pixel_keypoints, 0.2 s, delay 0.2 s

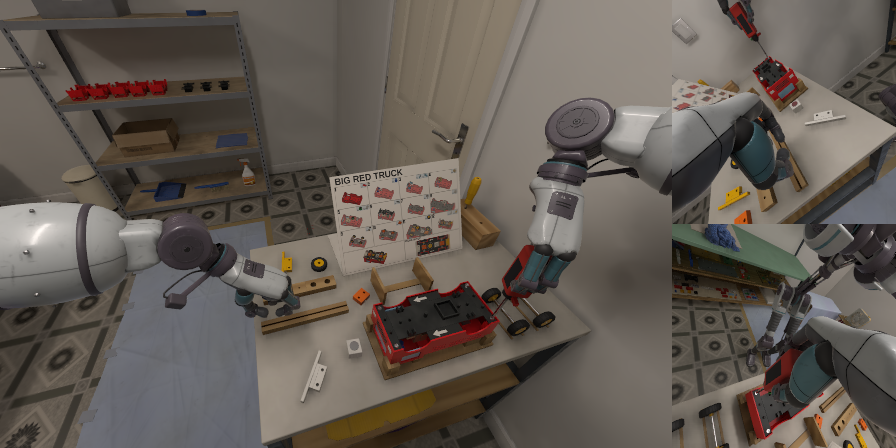R 355 91 501, 0 75 66, -50 57 -65, 38, tips 22 27 153, 34 81 155, 9 89 155. L -142 201 606, 1 75 66, -99 7 -7, 4, tips 24 -41 134, 27 -76 136, 9 -54 93. Base. Camera 665, 0 -76 -66

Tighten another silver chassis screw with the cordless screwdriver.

R723502506688562496687585516t504534490i497482495m500484495 L426583501t500500500i500500500m500500500 B500500500
